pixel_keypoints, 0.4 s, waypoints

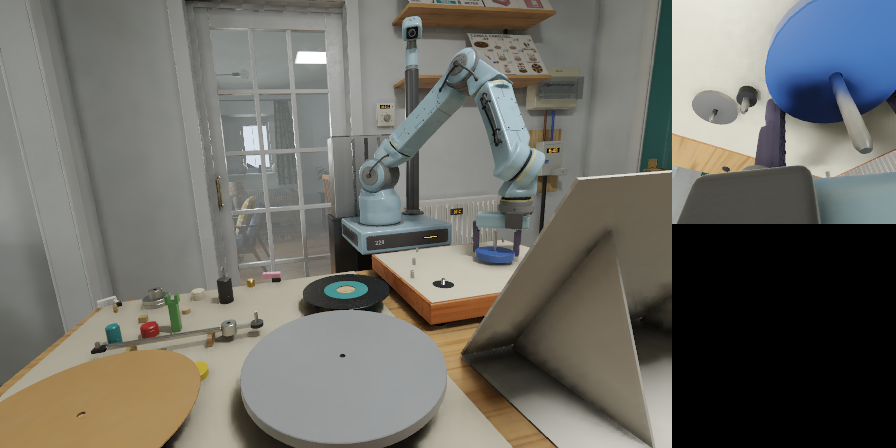R 406 61 706, 6 98 19, -84 -6 54, 72. Base. Camera 287, -5 -98 -19

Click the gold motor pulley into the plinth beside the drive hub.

R680422486 B500500500
